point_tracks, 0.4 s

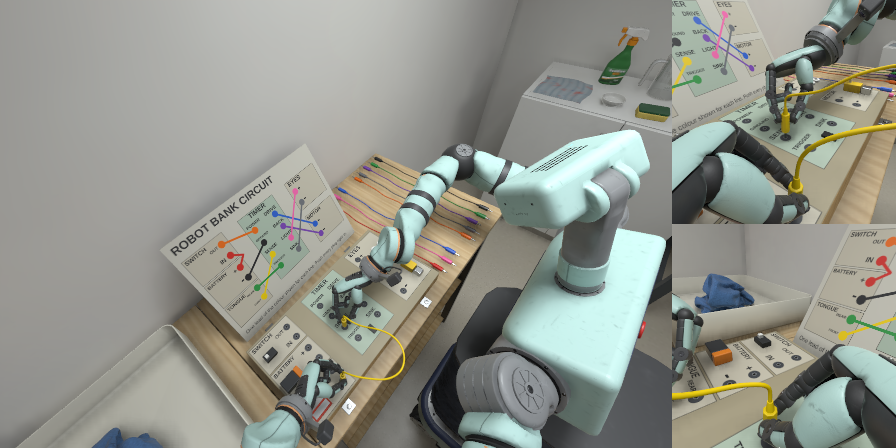R 18 213 680, -7 99 14, -99 -9 13, 1, tips 13 29 104, 13 49 106, 5 37 55. L 10 306 603, 72 30 62, 25 73 -64, 1, tips 13 -30 104, 13 -50 105, 6 -38 52. Base. Camera 1568, -9 -64 -77
0: (347.4, 266.0, 0.663)
1: (347.9, 318.2, 0.679)
2: (338.5, 316.9, 0.681)
3: (0.013, 0.029, 0.104)
4: (0.013, 0.049, 0.106)
5: (0.005, 0.037, 0.055)
10: (291.0, 377.7, 0.528)
11: (341.3, 381.9, 0.597)
12: (338.6, 370.9, 0.610)
13: (0.013, -0.030, 0.104)
14: (0.013, -0.050, 0.105)
15: (0.006, -0.038, 0.052)
base: (0.000, 0.000, 0.000)

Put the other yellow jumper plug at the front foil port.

0: (346.9, 267.7, 0.668)
1: (347.5, 319.5, 0.683)
2: (338.8, 318.4, 0.686)
3: (0.014, 0.043, 0.100)
4: (0.015, 0.036, 0.101)
5: (0.005, 0.037, 0.054)
10: (290.0, 379.4, 0.536)
11: (341.4, 382.7, 0.601)
12: (338.8, 372.2, 0.614)
13: (0.015, -0.049, 0.096)
14: (0.017, -0.032, 0.097)
base: (0.000, 0.000, -0.001)
